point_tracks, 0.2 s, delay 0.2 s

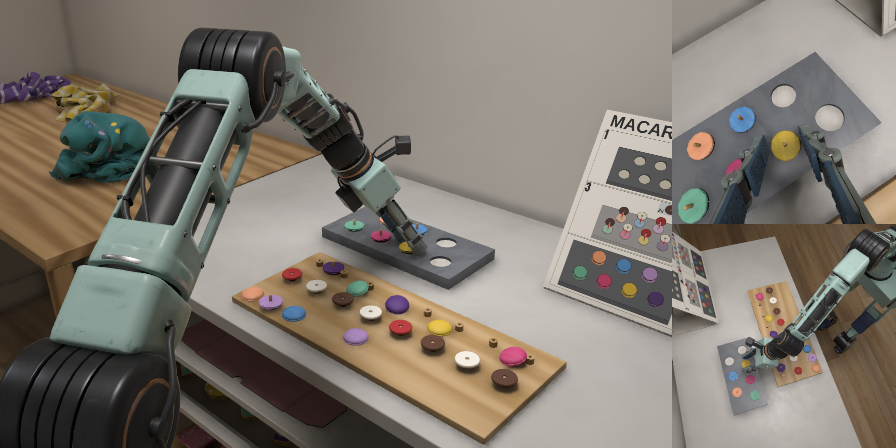R 124 23 1247, 51 62 59, 46 39 -80, 43. Camera 1421, -3 -90 -44
0: (373.8, 191.0, 1.176)
1: (397.2, 229.0, 1.272)
2: (416.8, 243.5, 1.222)

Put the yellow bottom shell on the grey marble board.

0: (358.4, 178.5, 1.150)
1: (384.7, 218.4, 1.245)
2: (403.0, 233.4, 1.194)
